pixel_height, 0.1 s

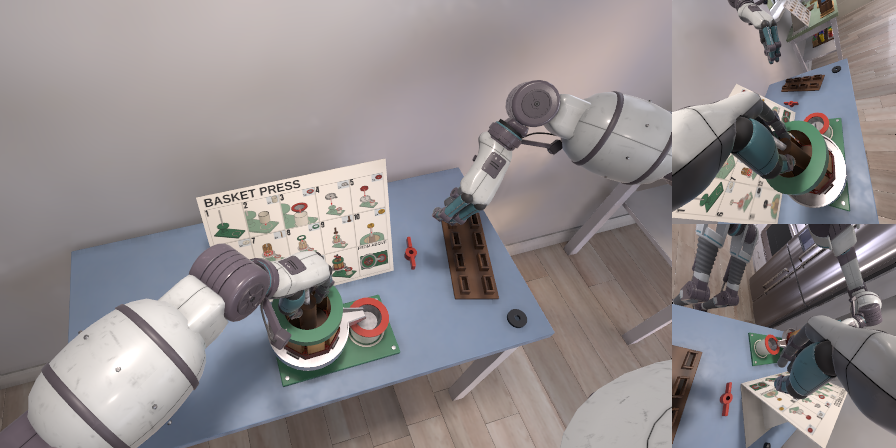R 255 752 551, -38 92 13, -42 -4 -91, 17, tips 21 39 154, 30 77 154, 6 77 155. L -36 774 348, 0 100 1, -69 1 -72, 21, tips 22 -34 153, 30 -80 155, 6 -72 155. Base. Camera 1018, 2 83 56, 100 -3 0

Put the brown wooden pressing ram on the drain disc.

R448207265t500500500i500500500m500500500 L306301239500500500485t503480495i499514496m501507497
